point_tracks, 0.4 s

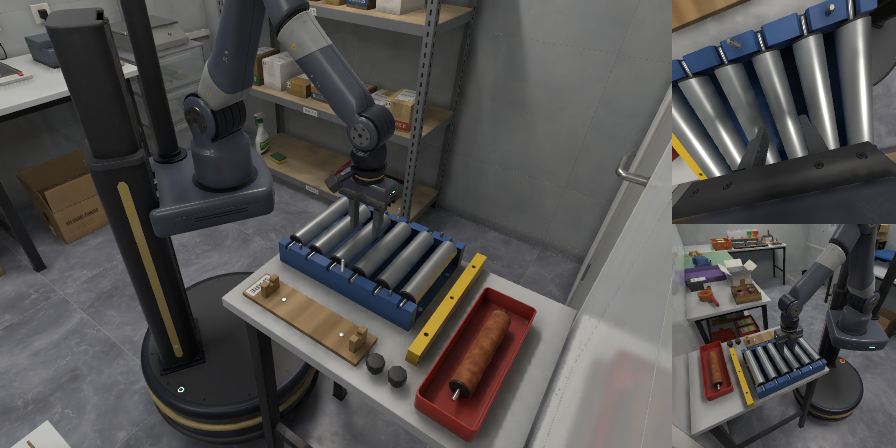R 62 5 919, -1 80 61, -80 -37 47, 44. Base. Camera 1430, 1 -79 -61
0: (367.1, 176.4, 0.846)
1: (377.1, 231.0, 0.903)
2: (351.8, 219.8, 0.934)
base: (0.000, 0.000, 0.000)

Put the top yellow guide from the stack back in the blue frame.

0: (405.3, 177.7, 0.779)
1: (410.5, 235.5, 0.839)
2: (387.3, 225.4, 0.864)
